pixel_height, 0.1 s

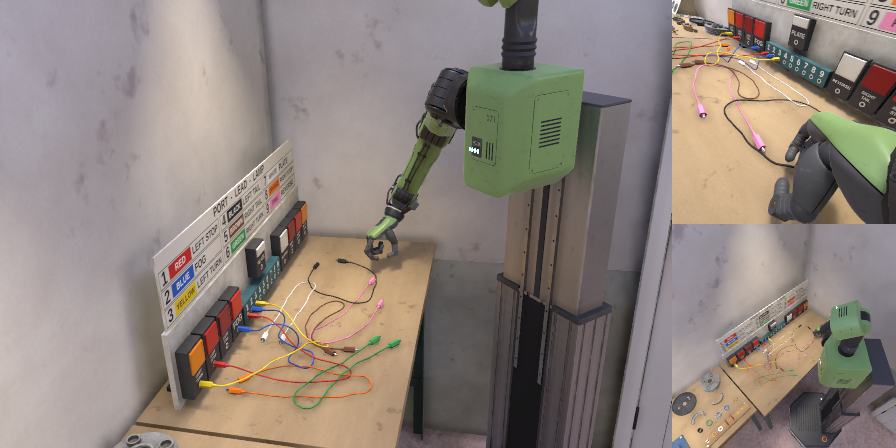R 111 837 1694, 10 94 -32, -97 2 -26, 13, tips 17 27 106, 17 67 108, 6 43 74, -10 41 66. Base. Camera 877, -2 39 92, 100 4 0

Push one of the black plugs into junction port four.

R382260040500500500501t501499500i500500499m500500500r500500500 B512500476
